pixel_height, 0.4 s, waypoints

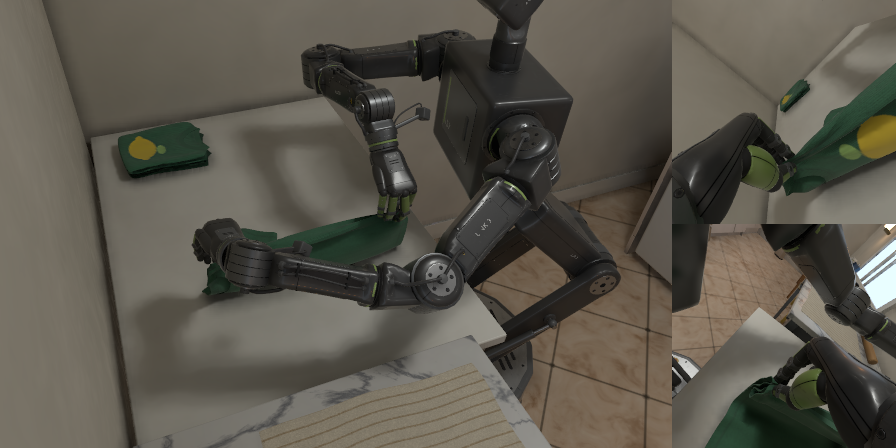R 145 768 916, 1 100 -2, 38 -3 -92, 0, tips 15 35 125, 21 50 125, 9 51 127, -13 47 122, -27 49 109. L -196 768 780, -29 91 30, 34 39 -85, 0, tips 16 -33 124, 21 -49 125, 3 -47 125, -12 -46 122, -27 -48 109. Base. Camera 899, 1 66 75, 100 -2 0

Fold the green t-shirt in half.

R404235099501501501500t506540480i498480490m496486493r500500500l500500500 L227281098495500498500t504466484i497521490m502510494r500499500l500499500 B499500500
